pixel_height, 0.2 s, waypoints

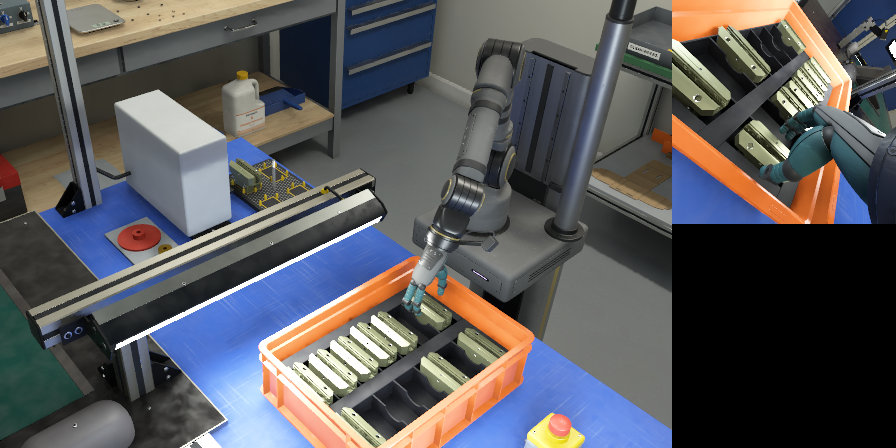R 205 954 1057, 13 98 12, -75 18 -64, 52, tips 13 7 104, 18 72 106, 4 71 106. Base. Camera 1051, 2 59 80, 100 -3 0

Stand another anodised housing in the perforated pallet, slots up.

R427307075500500500501t500499500i500501500m500500500 B500500500
